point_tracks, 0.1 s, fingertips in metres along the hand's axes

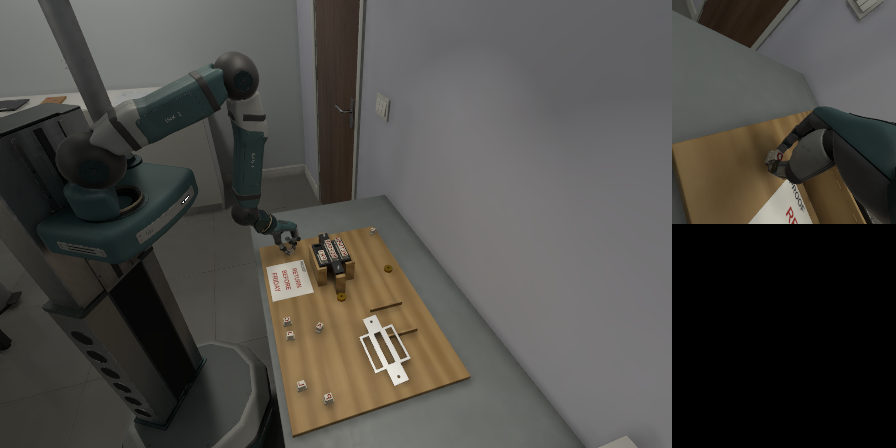R -156 82 1097, 15 83 53, 71 -46 53, 6, tips 15 32 124, 16 61 125, 6 44 72. Base. Camera 773, 1 -79 -61
0: (280.6, 217.5, 1.033)
1: (286.0, 249.3, 1.090)
2: (292.0, 245.5, 1.103)
3 thumb: (0.015, 0.032, 0.124)
4 index: (0.016, 0.061, 0.125)
5 middle: (0.006, 0.044, 0.072)
base: (0.000, 0.000, 0.000)

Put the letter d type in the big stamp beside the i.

0: (283.9, 220.4, 1.019)
1: (285.7, 249.0, 1.092)
2: (292.6, 246.1, 1.102)
3 thumb: (0.015, 0.031, 0.124)
4 index: (0.016, 0.062, 0.125)
